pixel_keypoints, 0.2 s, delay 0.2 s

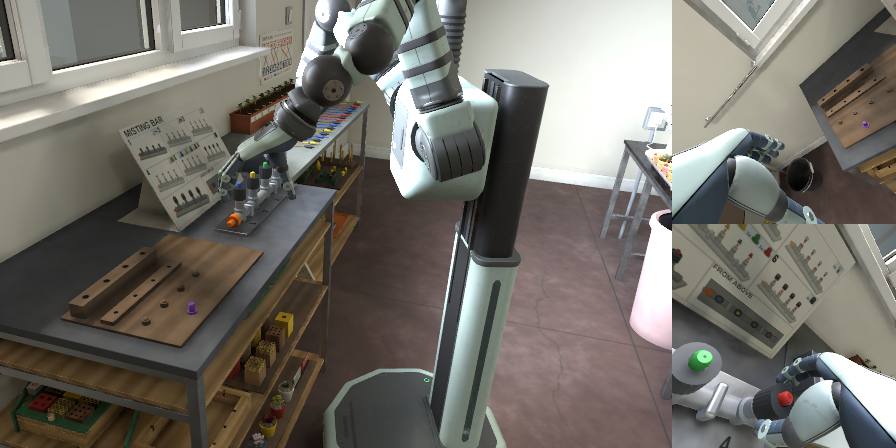R -189 -204 1683, -4 90 43, -78 -30 56, 44, tips 13 11 104, 20 67 105, 6 68 105, -8 34 55. L -118 -48 825, -5 90 43, 100 2 7, 81, tips 13 10 103, 18 -89 104, 3 -89 105, -11 -90 102. Base. Camera 662, 5 -90 -43

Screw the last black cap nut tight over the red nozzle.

R439346501451402515427402486t500500500i500500500m500500500r500500500 L422338501455454500390451500 B500500500
